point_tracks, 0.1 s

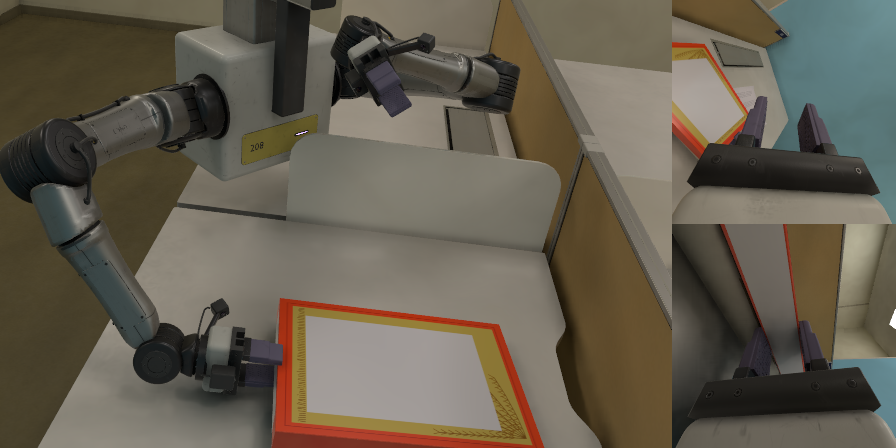R -99 221 1084, 98 14 14, 19 -83 -52, 37. L 90 -203 1091, 31 65 -69, -40 -57 -72, 41. Base. Camera 838, 9 -84 -53
0: (194.4, 355.8, 1.067)
1: (269.2, 377.2, 1.099)
2: (274.5, 351.0, 1.069)
10: (365.6, 57.0, 1.174)
11: (385.1, 80.1, 1.069)
12: (398.4, 107.1, 1.113)
base: (0.000, 0.000, 0.000)

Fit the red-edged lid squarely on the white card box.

0: (194.3, 355.7, 1.067)
1: (267.4, 386.1, 1.110)
2: (276.2, 341.4, 1.059)
10: (365.6, 57.1, 1.175)
11: (385.1, 80.2, 1.070)
12: (398.4, 107.2, 1.113)
